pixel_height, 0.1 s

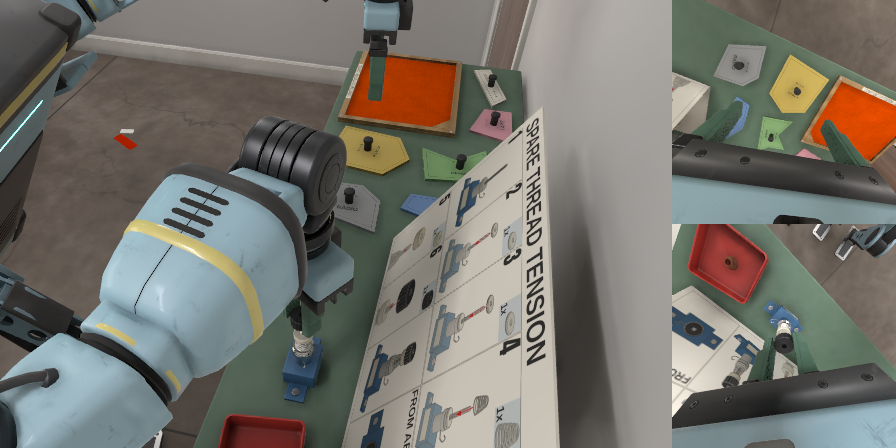R -25 491 365, 1 100 0, -67 0 74, 26. L 74 423 786, 0 100 0, 6 0 100, 110. Camera 602, 2 69 72, 100 -3 0

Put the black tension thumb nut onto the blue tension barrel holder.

R301316108500500500489 L375072180
